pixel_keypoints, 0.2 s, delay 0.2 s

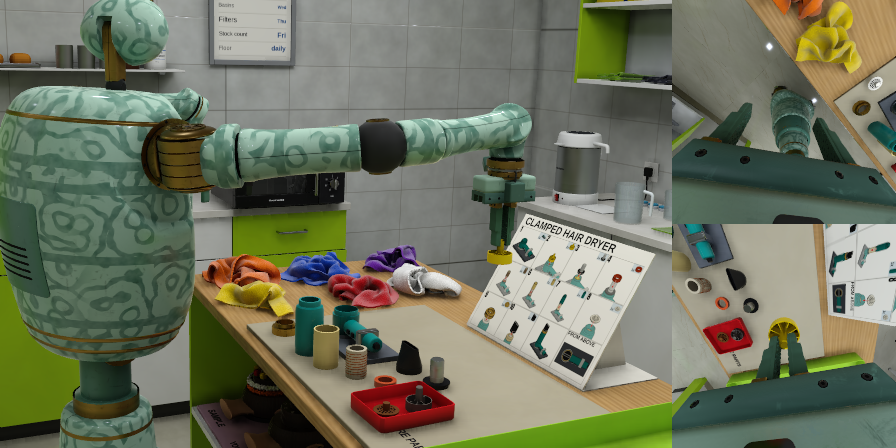R 311 28 1607, -2 98 20, 92 -6 39, 11. L -351 -70 2046, -3 98 20, 85 13 -51, 86. Base. Camera 647, 3 -98 -21

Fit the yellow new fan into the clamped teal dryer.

R646407514638501514648500513 L354381500 B500500500
